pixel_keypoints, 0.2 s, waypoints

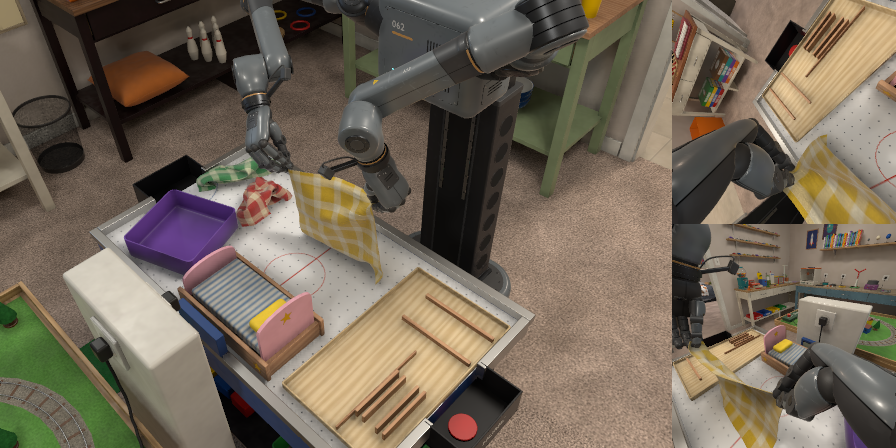R -110 -135 1378, 58 71 40, -38 66 -64, 0, tips 15 43 122, 24 48 124, 6 50 127, -13 47 121. L 85 -44 1264, -12 20 97, -73 -68 5, 0, tips 16 -39 124, 24 -51 125, 6 -47 125, -13 -47 121. Base. Camera 1070, -4 -72 -69

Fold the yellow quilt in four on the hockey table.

R419333498459386498456394498t505520491i499487495m500490495r500500500 L564419500548438501555447501t504476490i499516493m500507496r500500500 B500500500
